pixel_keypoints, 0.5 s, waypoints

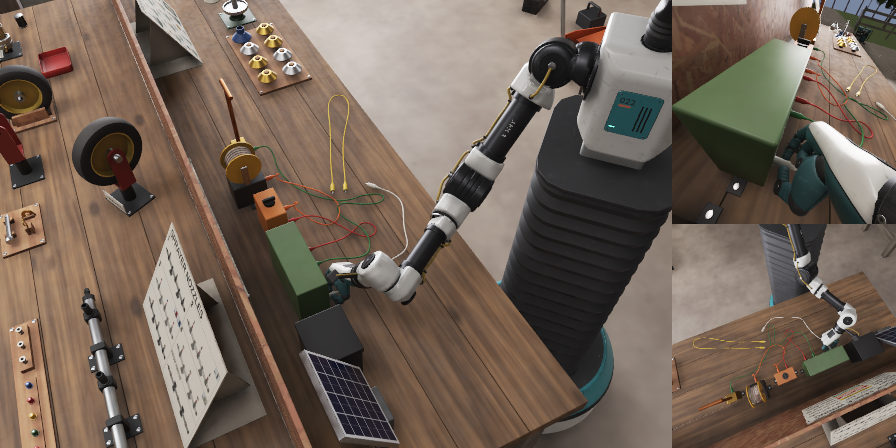R -10 186 1498, -28 76 59, -38 -65 66, 0, tips 17 36 106, 19 58 108, 7 45 63, -10 43 56, -22 42 51. Base. Camera 1313, -5 -63 -78

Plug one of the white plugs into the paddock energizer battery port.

R510557500498613498494601502t500493500i499509499m500498508r500498505l500498505 B500500499
